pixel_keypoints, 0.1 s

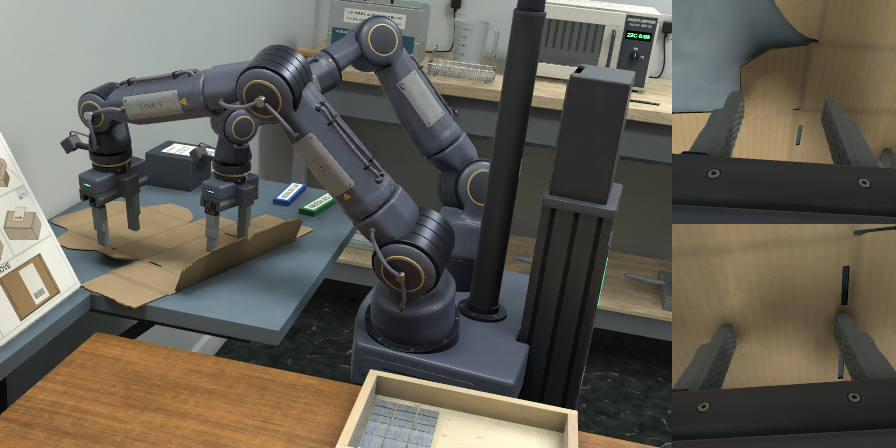R -201 29 1651, -9 94 34, 54 -24 80, 76. L -374 12 1529, -2 90 44, 55 -36 75, 60. Base. Camera 617, 9 -94 -34

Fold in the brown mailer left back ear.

R395437503376538504407520501 L266431490294507495260540497 B500500500
